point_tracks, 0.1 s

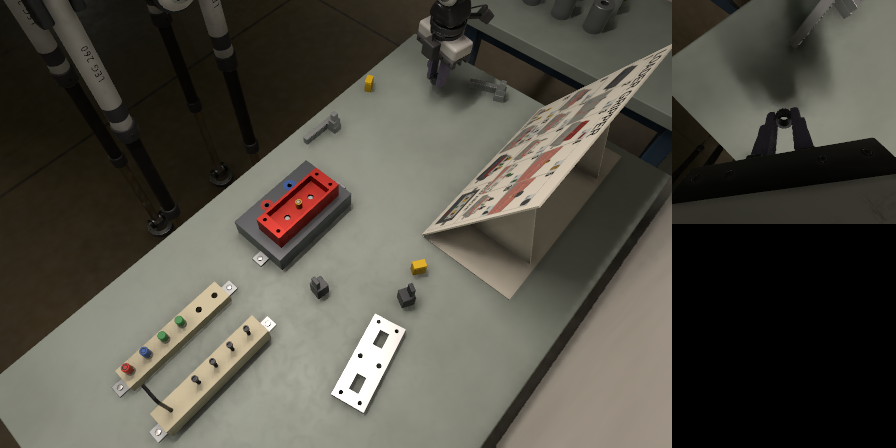R 218 -319 1077, 2 49 87, 57 71 -41, 20. Base. Camera 823, -2 -50 -87
0: (445.3, 30.1, 0.972)
1: (429.6, 70.7, 1.085)
2: (441.5, 81.4, 1.068)
base: (0.000, 0.000, 0.000)

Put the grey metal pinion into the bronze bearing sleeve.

0: (429.9, 40.5, 0.942)
1: (418.9, 83.9, 1.051)
2: (423.6, 90.1, 1.041)
